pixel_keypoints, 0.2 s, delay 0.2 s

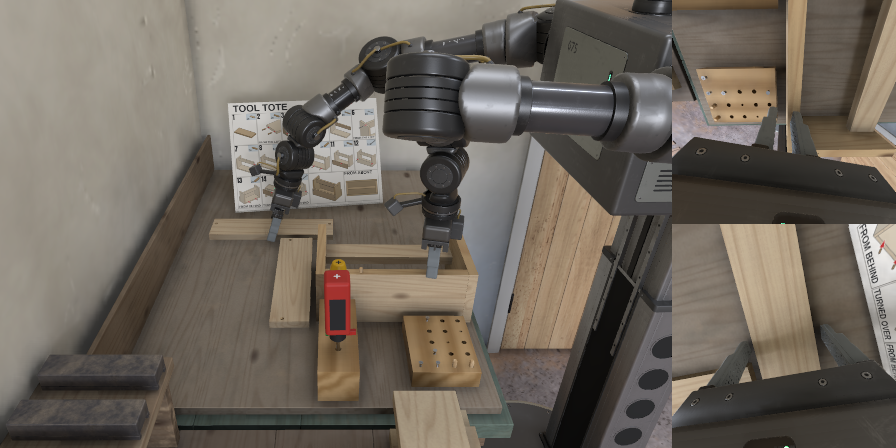R -162 5 1377, -30 82 48, -1 -51 86, 98. L 185 83 1007, -1 86 51, 23 -49 84, 20. Base. Camera 741, 1 -86 -51

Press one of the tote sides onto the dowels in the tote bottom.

R449443500435520500439486500 L602484502596557501594574501 B500500500
